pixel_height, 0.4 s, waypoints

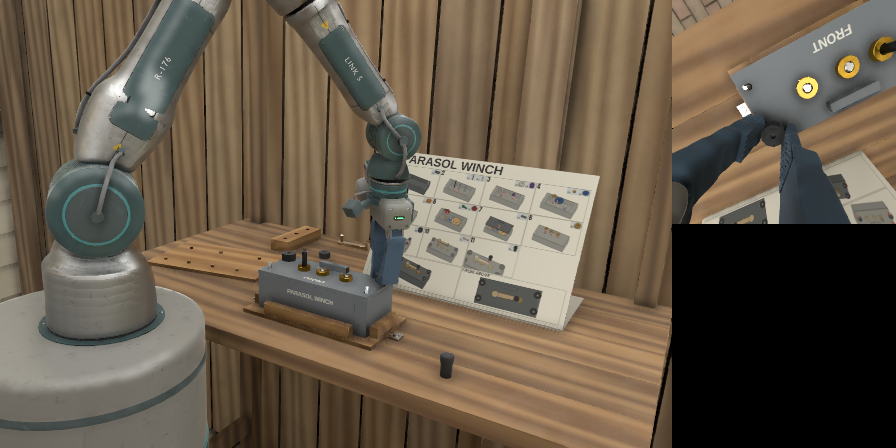R 93 369 1010, -2 100 8, -27 -9 96, 26. Base. Camera 465, 1 27 96, 100 -4 0

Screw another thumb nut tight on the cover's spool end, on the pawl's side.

R386271097501607500496 B500501500
